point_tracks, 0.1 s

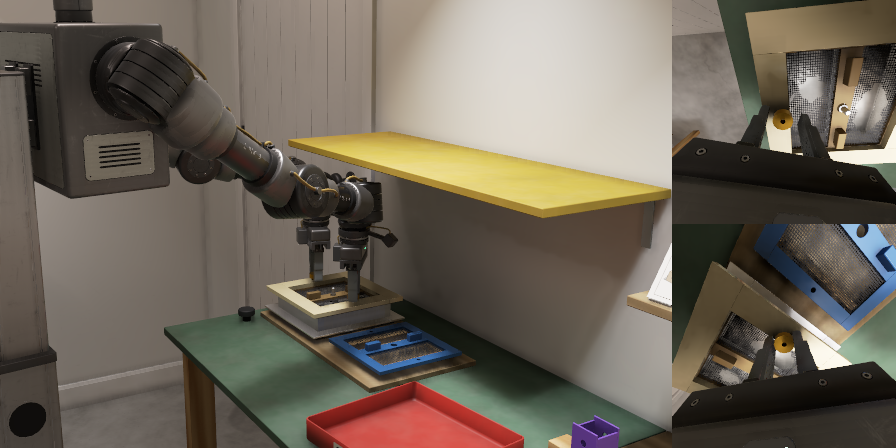R 40 156 1852, 0 97 24, -16 24 -96, 25. L -48 118 1998, 0 97 24, 23 24 -94, 41. Base. Camera 1456, 0 -97 -24
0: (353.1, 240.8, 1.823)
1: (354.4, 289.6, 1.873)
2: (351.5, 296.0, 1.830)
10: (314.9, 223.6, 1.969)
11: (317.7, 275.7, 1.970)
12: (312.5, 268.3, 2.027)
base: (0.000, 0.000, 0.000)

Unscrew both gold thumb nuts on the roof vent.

0: (353.2, 240.9, 1.823)
1: (353.7, 291.4, 1.862)
2: (352.4, 294.3, 1.842)
10: (314.9, 223.5, 1.969)
11: (317.8, 275.6, 1.969)
12: (312.5, 268.2, 2.027)
